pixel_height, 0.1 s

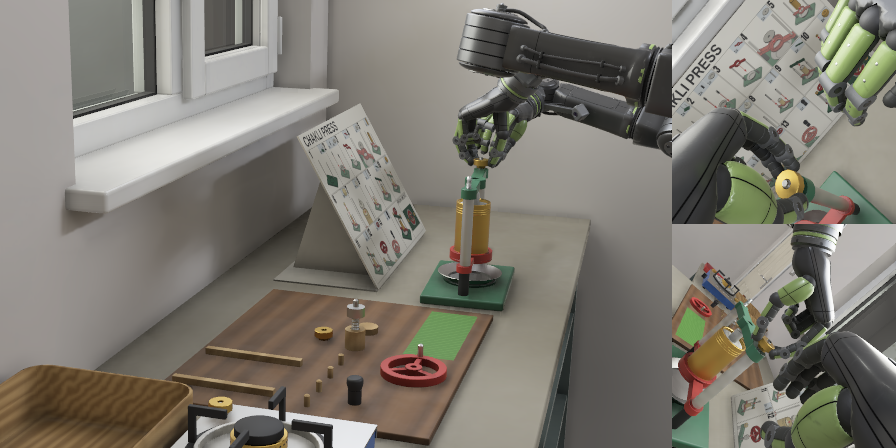R 305 381 2003, -44 80 -41, -36 -58 -73, 30, tips 15 25 124, 21 69 125, 4 70 125, -12 70 122, -28 72 109. L 267 369 1899, -2 100 0, 84 2 -55, 19, tips 17 -27 124, 24 -61 125, 6 -62 125, -10 -40 63, -21 -39 57. Base. Camera 588, 1 25 97, 100 -2 0

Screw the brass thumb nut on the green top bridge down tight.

R493153207500500500501t500500500i500501500m500500500r500500500l500500500 L479158219500552500485t499486496i499505498m500505498r500500498l501499498 B500500500
